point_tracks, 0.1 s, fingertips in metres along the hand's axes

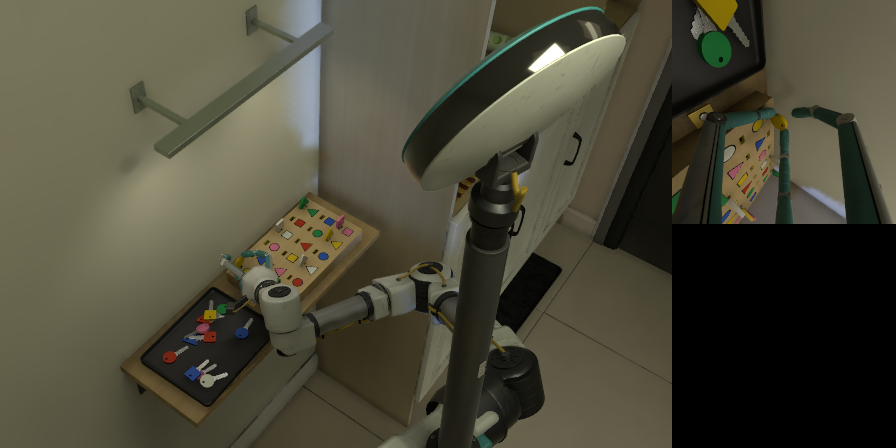R -233 88 1860, -43 -28 86, 2 -95 -30, 31, tips 0 -22 199, 17 10 199, -19 12 199. Base. Camera 1514, 3 -67 -74
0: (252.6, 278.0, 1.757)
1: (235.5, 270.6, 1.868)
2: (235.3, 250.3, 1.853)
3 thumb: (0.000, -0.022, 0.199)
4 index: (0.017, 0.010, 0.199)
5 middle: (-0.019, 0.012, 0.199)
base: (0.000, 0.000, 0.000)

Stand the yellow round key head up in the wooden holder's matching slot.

0: (252.7, 277.9, 1.757)
1: (235.5, 267.6, 1.865)
2: (235.3, 253.3, 1.855)
3 thumb: (0.000, -0.020, 0.199)
4 index: (0.018, 0.010, 0.199)
5 middle: (-0.017, 0.009, 0.198)
